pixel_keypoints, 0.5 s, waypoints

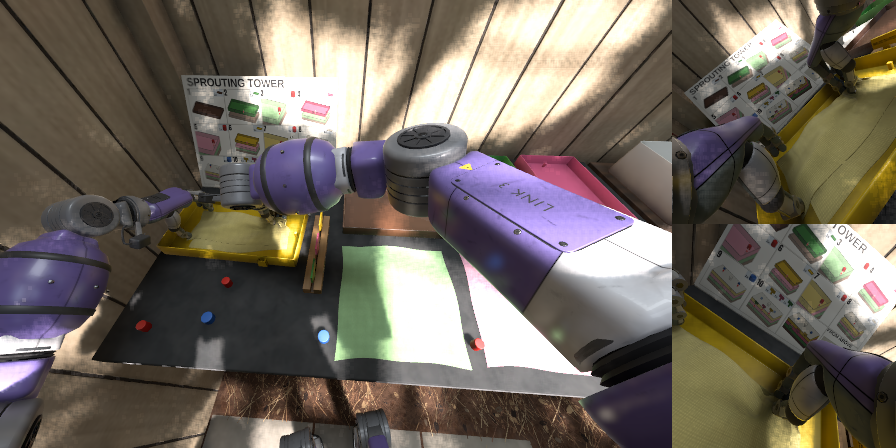R -166 -22 602, 0 63 78, 11 -77 63, 2, tips 15 30 124, 21 45 124, 5 47 125, -12 47 122. L -358 -9 581, 1 43 90, -38 84 -39, 70, tips 15 -4 124, 21 -89 126, 4 -90 125, -13 -89 122. Base. Camera 482, 0 -63 -78

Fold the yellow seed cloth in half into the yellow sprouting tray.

R427436502437490506439484498t501510498i499495498m500498499r500500500 L331459498350521491373475501t501503500i500500500m500500500r500500500 B500500500
